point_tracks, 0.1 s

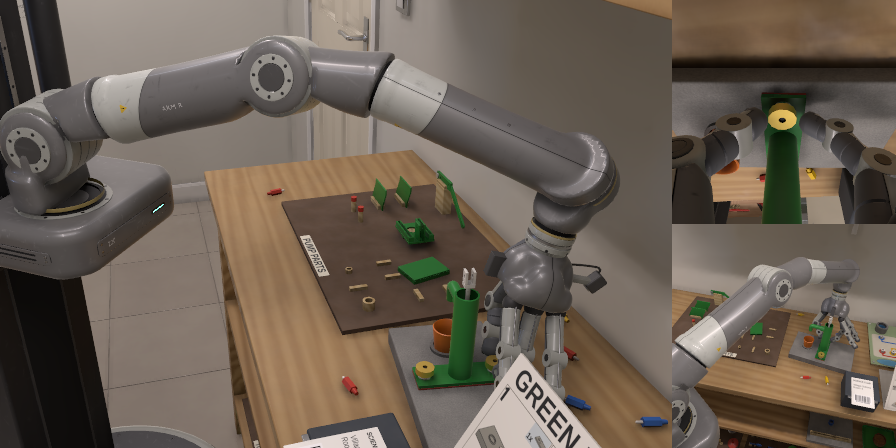R 224 181 979, -26 87 42, 8 45 -89, 28, tips 0 -27 176, 30 124 157, 0 24 178, -30 121 160. Camera 675, 0 -89 -46
0: (528.8, 281.1, 0.929)
1: (492.0, 343.1, 1.000)
2: (501.7, 364.2, 0.958)
3: (0.000, -0.027, 0.176)
4: (0.030, 0.124, 0.157)
5: (0.000, 0.024, 0.178)
6: (-0.030, 0.121, 0.160)

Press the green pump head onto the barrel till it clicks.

0: (528.4, 284.4, 0.931)
1: (493.5, 349.9, 0.994)
2: (499.4, 363.0, 0.968)
3: (0.000, -0.023, 0.176)
5: (0.000, 0.020, 0.178)
6: (-0.030, 0.125, 0.157)
